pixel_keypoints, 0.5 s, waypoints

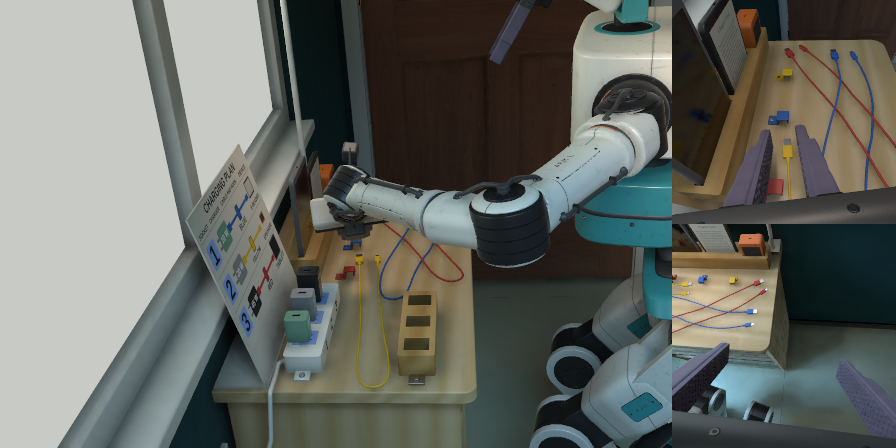R 335 -354 1622, -43 84 35, 18 -30 94, 128. L 34 12 1407, 6 24 97, 99 -15 -2, 28. Camera 709, -10 -89 -44

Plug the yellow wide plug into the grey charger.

R688164500 L516492506532509506506514506
